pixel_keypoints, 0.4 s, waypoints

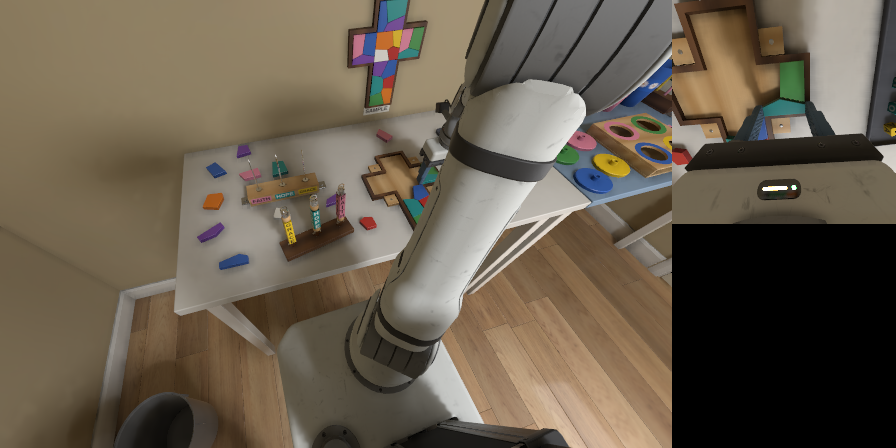R 256 -128 695, -4 47 88, 96 -22 16, 60. Camera 527, 0 -57 -82

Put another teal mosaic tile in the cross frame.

R614377500579432498611421502
